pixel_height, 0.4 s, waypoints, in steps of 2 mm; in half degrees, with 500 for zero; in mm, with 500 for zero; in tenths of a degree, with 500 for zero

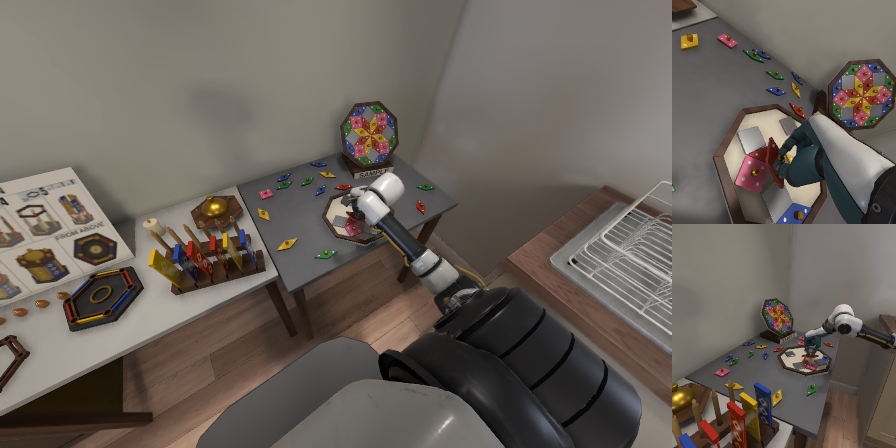R 84 572 535, -1 100 3, -34 -3 94, 1, tips 15 36 124, 16 59 125, 7 45 62, -10 42 55, -22 42 51. Base. Camera 1433, 2 76 64, 100 -2 0

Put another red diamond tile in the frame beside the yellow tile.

R369210422500509499499t501508498i501493498m500500500r500500500l500500500
